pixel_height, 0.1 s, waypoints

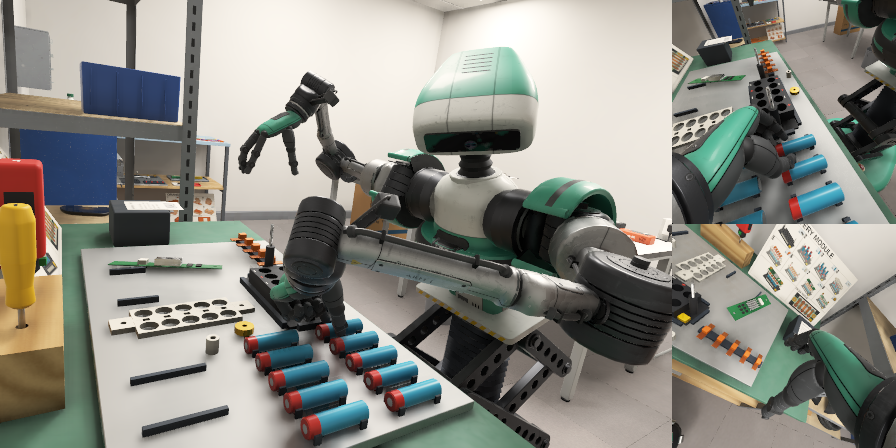R -131 128 971, 1 100 0, -85 0 -53, 96, tips 15 -12 123, 21 106 124, 4 106 125, -13 107 122, -28 104 102. L 28 275 549, 41 87 27, 54 1 -84, 13, tips 15 -27 124, 15 -67 126, 7 -43 74, -10 -40 66, -21 -39 59. Base. Camera 313, 3 24 97, 99 -13 0

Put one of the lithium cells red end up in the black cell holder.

R270169184500500501500t500500500 L330325032500501499501t500500501i500500499m500500500r500500500l500500500 B500500500
